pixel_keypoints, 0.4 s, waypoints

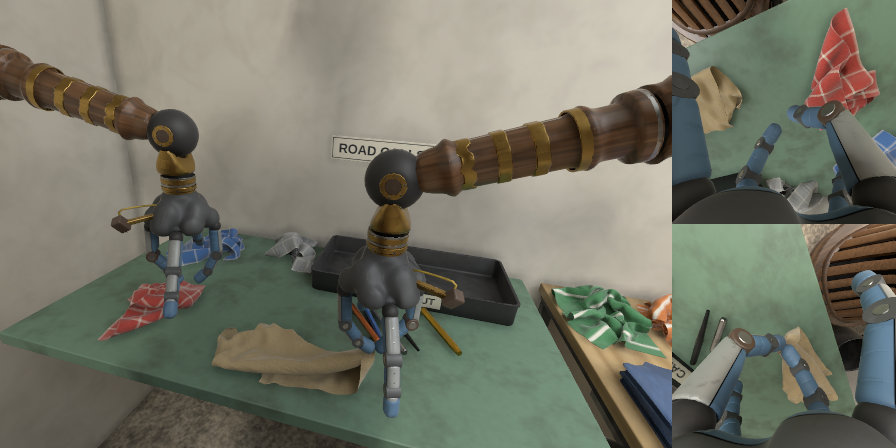R 64 202 557, -6 93 37, -99 -2 -11, 0, tips 0 -10 175, 115 0 177, 0 8 174, -116 0 177. L -302 105 685, -7 93 36, -98 1 -21, 19, tips 0 20 179, 143 0 161, 0 -19 179, -141 0 162. Base. Camera 485, 6 -93 -36

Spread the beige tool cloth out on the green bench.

R545586500t500504498i500500500m501495496r500500500 L376509506369590502392587508t500500500i504500496m500499500r498500498 B500500500
